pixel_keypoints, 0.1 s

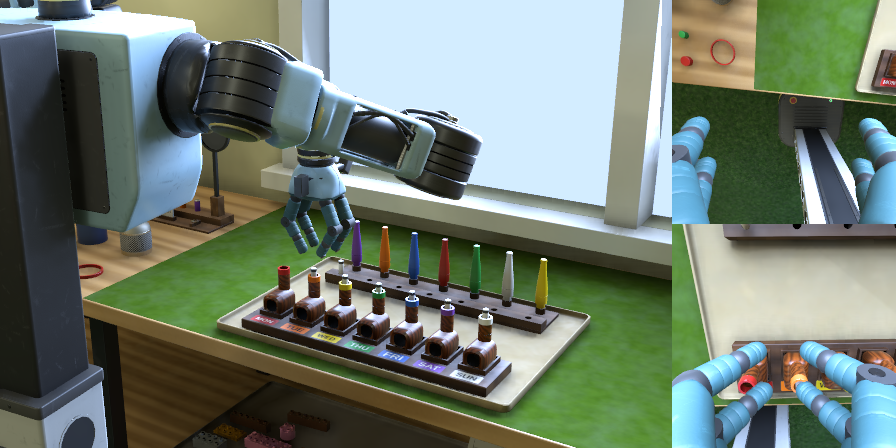R -28 32 1522, 1 95 31, 84 16 -52, 25, tips 19 -21 131, 19 20 131, -19 18 130, -19 -18 130. L -358 -154 1514, 0 94 33, 89 15 -43, 112, tips 19 66 131, 19 -66 131, -19 -66 131, -19 66 131. Base. Camera 1439, -1 -94 -33

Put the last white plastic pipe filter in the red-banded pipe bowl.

R488425545477524545502532544t500499500i500502500m500503501r500497501 L268240500308360500242347500 B500500500
